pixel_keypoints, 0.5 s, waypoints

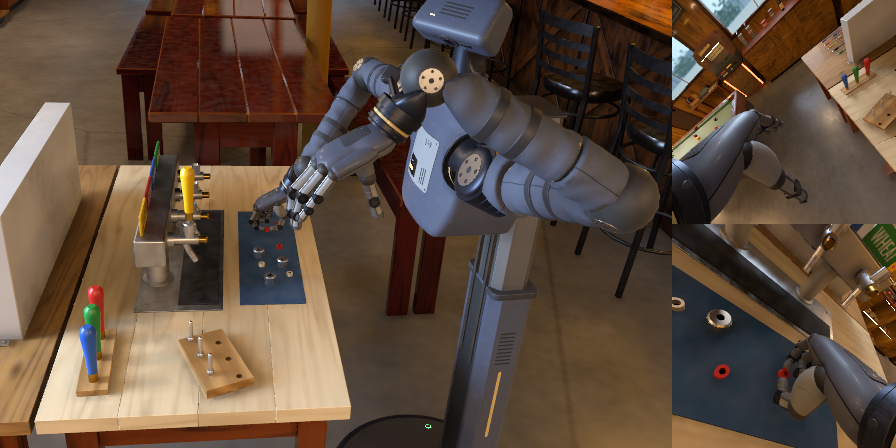R -195 22 1997, -6 88 47, -100 -4 -6, 4, tips 17 33 106, 18 60 107, 6 43 70, -10 40 62, -22 39 57. L 1 -16 975, -6 88 47, 98 -4 21, 96, tips 15 12 123, 21 -106 124, 4 -106 125, -13 -107 122, -28 -104 102. Base. Camera 969, 6 -88 -47

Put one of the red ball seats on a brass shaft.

R402408402405471406399473404t500501500i500499499m500500500r500500500l501500501 L505360500 B500500500
